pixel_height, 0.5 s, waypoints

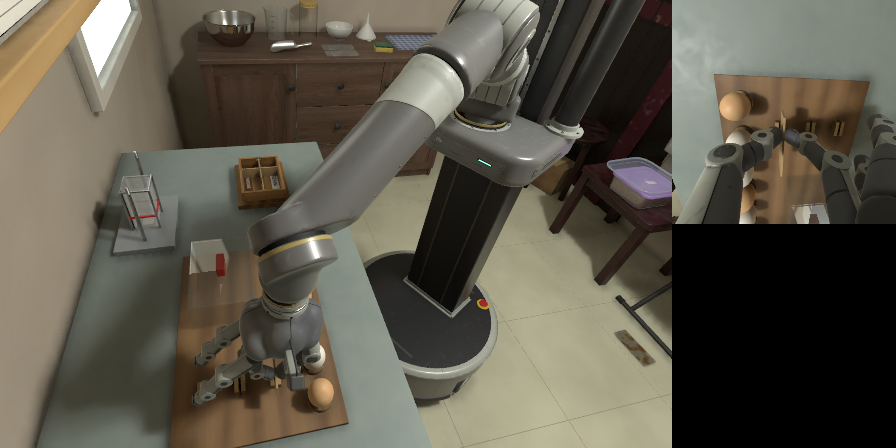R -53 590 299, -10 99 -2, -97 -10 -22, 0, tips 0 -13 176, 30 111 167, 0 9 178, -30 111 168. Base. Camera 676, 5 67 74, 100 -7 0

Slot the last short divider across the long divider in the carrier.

R269343112500508500500t500503499i500500500m500495498r500500500 B500500500
